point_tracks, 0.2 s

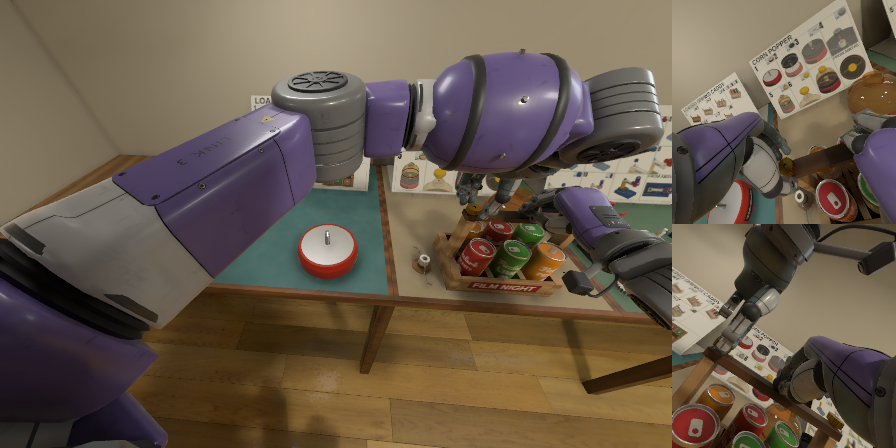R 380 -18 437, 6 5 100, 5 -100 4, 0, tips 16 52 121, 25 55 126, 6 55 126, -10 42 59. L 275 -36 440, 2 73 68, 16 67 -72, 34, tips 15 -22 124, 23 -71 126, 6 -71 126, -10 -40 66. Base. Head 29 44. Camera 478, 0 -72 -69
0: (598.1, 206.5, 0.317)
1: (529.8, 218.9, 0.437)
2: (530.0, 208.7, 0.438)
3: (0.016, 0.052, 0.121)
4: (0.025, 0.055, 0.126)
5: (0.006, 0.055, 0.126)
6: (-0.010, 0.042, 0.059)
10: (505.7, 145.9, 0.358)
11: (483.7, 213.6, 0.421)
12: (467.0, 196.9, 0.460)
13: (0.015, -0.022, 0.124)
14: (0.023, -0.071, 0.126)
15: (0.006, -0.071, 0.126)
16: (-0.010, -0.040, 0.066)
base: (0.000, 0.000, 0.000)
head: (0.507, 0.766)

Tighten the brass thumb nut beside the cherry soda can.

0: (589.8, 211.3, 0.329)
1: (525.2, 223.7, 0.447)
2: (525.2, 213.7, 0.449)
3: (0.016, 0.049, 0.122)
4: (0.024, 0.050, 0.125)
5: (0.006, 0.048, 0.124)
10: (505.5, 147.0, 0.360)
11: (486.1, 212.0, 0.427)
12: (463.0, 199.3, 0.457)
13: (0.015, -0.026, 0.124)
14: (0.023, -0.067, 0.126)
15: (0.007, -0.067, 0.126)
